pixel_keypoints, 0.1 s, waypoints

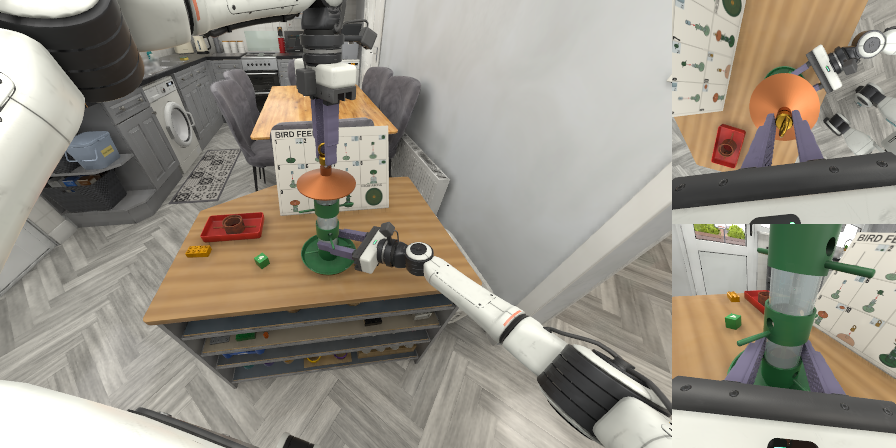R -22 43 657, -83 -15 54, 52 -57 64, 55. L -21 -149 486, 0 74 67, 56 56 -61, 27. Head 16 42. Camera 1264, 0 -74 -67

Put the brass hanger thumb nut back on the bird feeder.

R528533500485531506497511495 L487309510490407510489396504 E497500
